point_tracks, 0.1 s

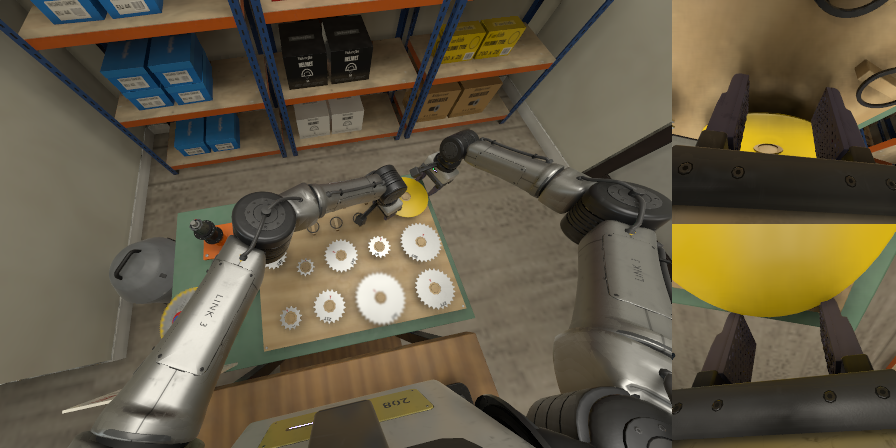R 309 -135 760, -14 44 89, -52 -80 31, 55. L 156 -53 729, 14 27 95, -52 -80 30, 54. Base. Camera 687, 0 -36 -93
0: (446.6, 158.8, 0.653)
1: (433.3, 191.5, 0.749)
2: (419.1, 175.2, 0.772)
10: (385.4, 191.9, 0.614)
11: (376.3, 198.1, 0.740)
12: (389.5, 215.6, 0.717)
base: (0.000, 0.000, 0.000)

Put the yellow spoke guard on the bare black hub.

0: (447.2, 156.9, 0.643)
1: (433.3, 190.2, 0.739)
2: (419.1, 173.8, 0.761)
10: (387.2, 190.1, 0.603)
11: (378.1, 196.8, 0.729)
12: (391.3, 214.4, 0.706)
